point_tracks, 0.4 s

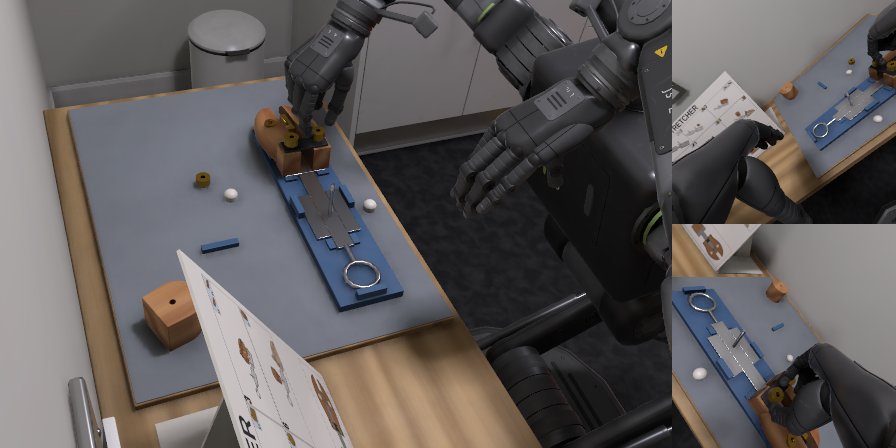R -23 -143 1020, -10 70 71, -71 45 -54, 13, tips 15 27 124, 15 67 125, 6 43 73, -10 39 65, -22 39 59. L 191 -43 796, -9 71 70, 95 -15 27, 96, tips 15 12 123, 21 -106 124, 4 -106 125, -13 -107 122, -28 -104 102. Camera 718, 9 -71 -70
0: (326.1, 48.2, 0.935)
1: (327.1, 117.8, 1.029)
2: (310.2, 126.5, 1.012)
3: (0.015, 0.027, 0.124)
4: (0.015, 0.067, 0.125)
5: (0.006, 0.043, 0.073)
6: (-0.010, 0.039, 0.065)
7: (-0.022, 0.039, 0.059)
10: (539.6, 93.5, 0.713)
11: (553.8, 177.4, 0.812)
12: (460.8, 191.5, 0.781)
13: (0.015, 0.012, 0.123)
14: (0.021, -0.106, 0.124)
15: (0.004, -0.106, 0.125)
16: (-0.013, -0.107, 0.122)
17: (-0.028, -0.104, 0.102)

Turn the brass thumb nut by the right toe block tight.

0: (325.0, 48.2, 0.937)
1: (317.1, 115.7, 1.032)
2: (318.7, 130.0, 1.009)
4: (0.015, 0.066, 0.125)
5: (0.006, 0.043, 0.074)
6: (-0.010, 0.040, 0.066)
7: (-0.021, 0.039, 0.059)
10: (539.2, 93.7, 0.712)
11: (553.6, 177.5, 0.812)
12: (460.5, 191.7, 0.781)
